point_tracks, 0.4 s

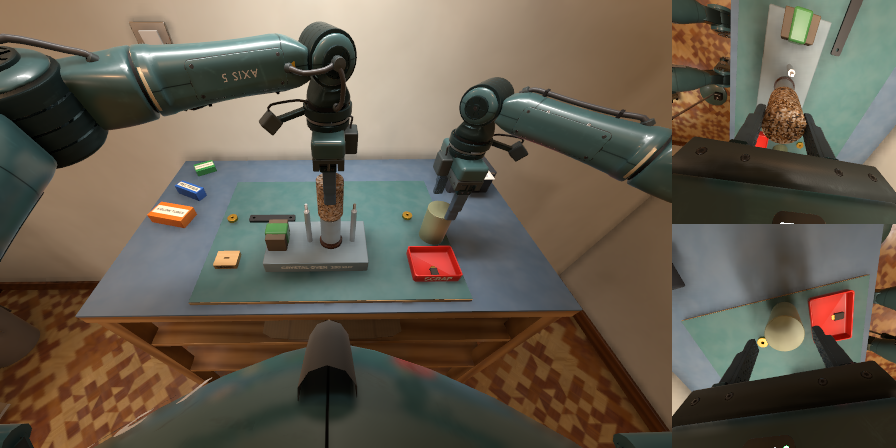R 237 -50 556, -1 69 72, 1 72 -69, 75. L -11 -67 470, 1 69 72, -1 -72 69, 50. Base. Head -1 46. Camera 493, 0 -69 -72
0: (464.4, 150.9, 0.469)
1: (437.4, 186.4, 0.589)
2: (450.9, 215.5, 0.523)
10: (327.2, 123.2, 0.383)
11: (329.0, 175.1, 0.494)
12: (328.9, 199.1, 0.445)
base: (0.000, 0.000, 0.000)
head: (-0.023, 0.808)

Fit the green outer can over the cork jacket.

0: (462.2, 156.0, 0.476)
1: (436.0, 190.0, 0.596)
2: (449.2, 219.2, 0.530)
10: (327.2, 124.1, 0.384)
11: (329.0, 176.5, 0.494)
12: (328.9, 198.5, 0.449)
